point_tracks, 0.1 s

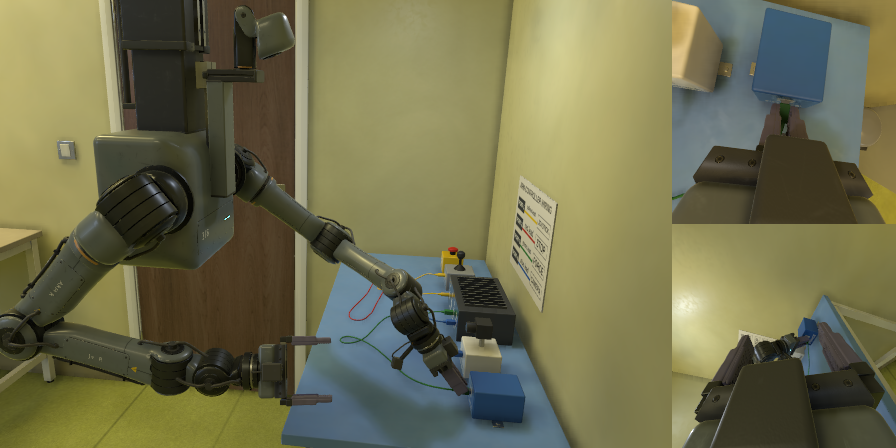R -20 273 962, 100 -2 2, 2 98 -20, 94. L 286 373 1178, 58 80 14, -13 26 -96, 14. Base. Camera 720, 2 -96 -27
0: (260.4, 369.7, 0.959)
1: (323.8, 337.2, 0.973)
2: (324.8, 400.0, 0.950)
10: (430.0, 344.8, 1.161)
11: (459.7, 389.0, 1.162)
12: (458.2, 380.7, 1.194)
base: (0.000, 0.000, 0.000)

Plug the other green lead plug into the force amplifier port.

0: (261.5, 369.5, 0.959)
1: (324.9, 336.9, 0.973)
2: (326.0, 399.7, 0.950)
10: (435.3, 343.3, 1.163)
11: (466.1, 385.2, 1.168)
12: (464.8, 379.3, 1.191)
